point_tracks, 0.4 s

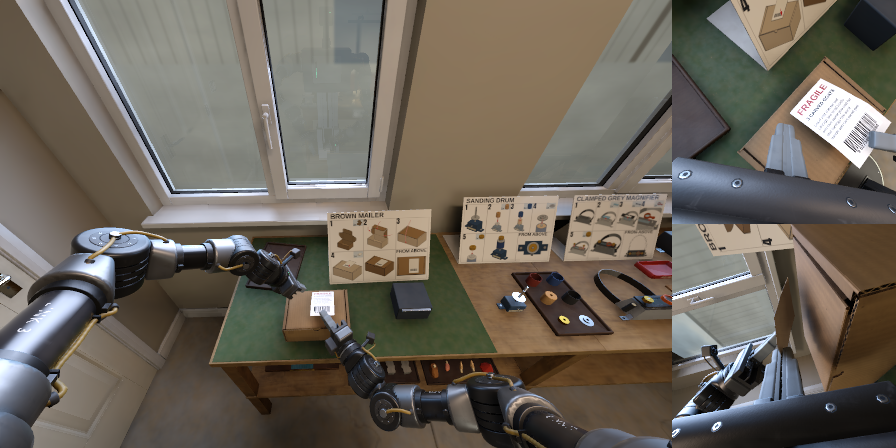R -38 287 741, -56 -49 67, 0 80 59, 0. L -117 220 805, 43 49 76, 53 55 -65, 0. Base. Camera 833, 0 -76 -65
0: (345.3, 346.1, 0.661)
1: (322.7, 312.2, 0.735)
2: (322.9, 315.9, 0.747)
10: (279.5, 276.1, 0.713)
11: (302.0, 289.4, 0.798)
12: (299.5, 285.2, 0.811)
base: (0.000, 0.000, 0.000)

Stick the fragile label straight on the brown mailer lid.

0: (345.3, 347.4, 0.668)
1: (323.0, 314.0, 0.743)
2: (323.2, 317.6, 0.755)
10: (287.5, 277.3, 0.719)
11: (308.8, 290.4, 0.805)
12: (306.2, 286.2, 0.817)
